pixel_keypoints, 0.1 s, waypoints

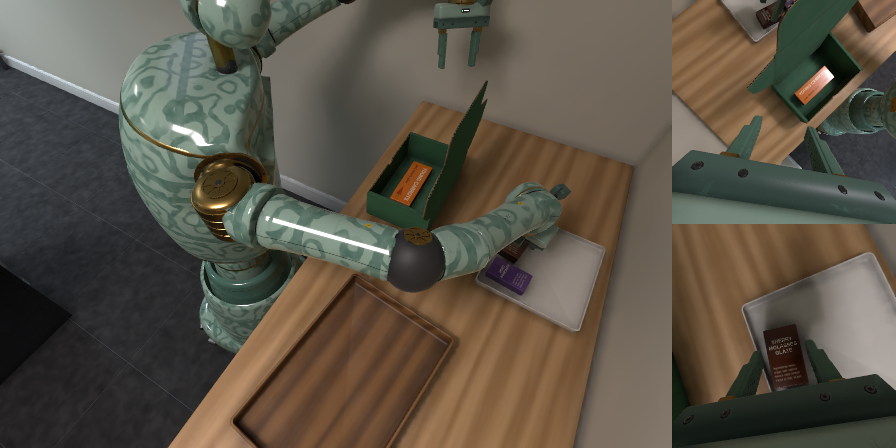R 419 28 887, 33 27 91, 73 53 -42, 58. L 282 -379 910, 6 85 53, -100 8 -1, 60. Base. Camera 794, -4 -59 -81

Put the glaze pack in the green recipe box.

R686498512665505510697533510 L625169499602259499636255500 B500500500
